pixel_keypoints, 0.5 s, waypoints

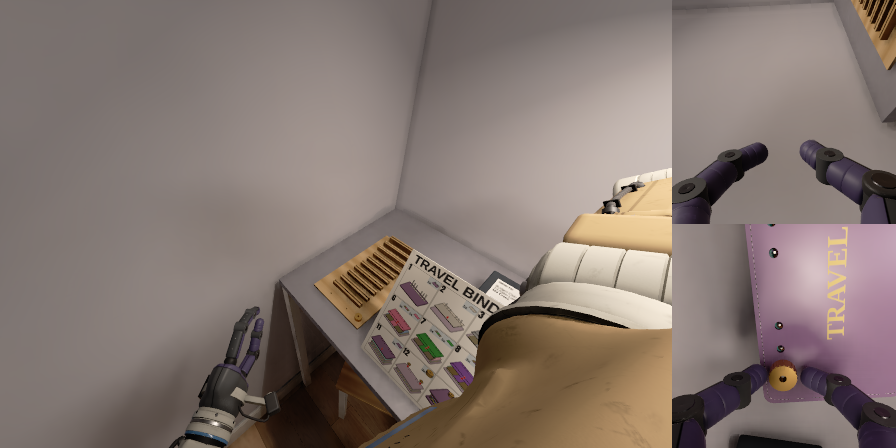R 618 277 616, 0 77 63, -66 47 -58, 24, tips 0 -21 146, 0 20 146. L -150 182 476, 14 -62 77, 0 78 63, 24, tips 0 20 146, 0 -20 146. Base. Head -40 39. Camera 671, 0 -78 -63

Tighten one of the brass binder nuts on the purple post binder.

R786627500739654509762682492t500500500i500500500 L390749500422652504418631496i500500500 B500500500 E501500
